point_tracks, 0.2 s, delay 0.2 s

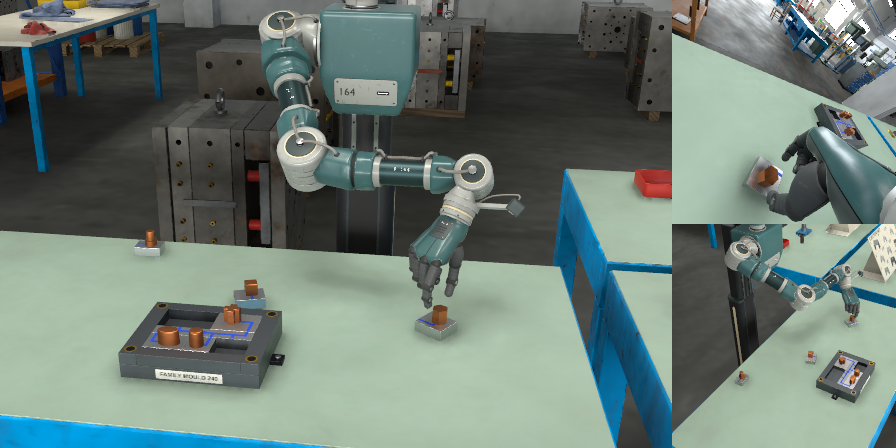R 183 128 1378, -2 93 37, -69 26 -68, 29, tips 15 17 124, 15 77 125, 6 43 74, -10 40 66, -22 39 60. Base. Camera 698, 1 -93 -37
0: (442.4, 232.4, 1.333)
1: (445.7, 290.2, 1.394)
2: (429.5, 299.0, 1.361)
3: (0.015, 0.017, 0.124)
4: (0.015, 0.077, 0.125)
5: (0.006, 0.043, 0.074)
6: (-0.010, 0.040, 0.066)
7: (-0.022, 0.039, 0.060)
base: (0.000, 0.000, 0.000)

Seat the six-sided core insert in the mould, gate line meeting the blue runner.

0: (442.2, 243.0, 1.339)
1: (444.2, 301.1, 1.397)
2: (430.4, 308.5, 1.370)
3: (0.015, 0.022, 0.124)
4: (0.015, 0.071, 0.125)
7: (-0.021, 0.039, 0.060)
